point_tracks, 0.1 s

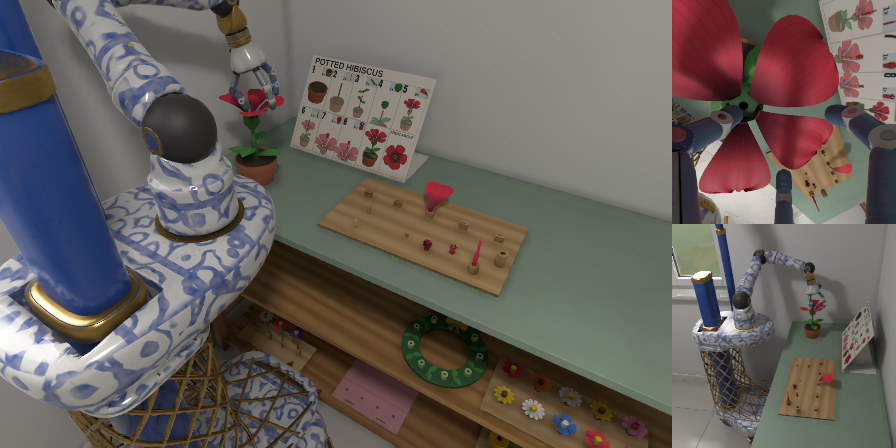R -191 -328 1124, 27 74 61, 96 -23 -15, 88, tips 0 -52 146, 45 26 147, -45 26 147. Camera 669, 0 -79 -61
0: (244.8, 54.3, 1.051)
1: (244.0, 104.4, 1.132)
2: (282.3, 93.4, 1.116)
3: (0.000, -0.052, 0.146)
4: (0.045, 0.026, 0.147)
5: (-0.045, 0.026, 0.147)

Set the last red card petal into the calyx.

0: (244.1, 48.8, 1.043)
1: (243.3, 99.7, 1.125)
2: (281.9, 88.5, 1.108)
3: (0.000, -0.053, 0.146)
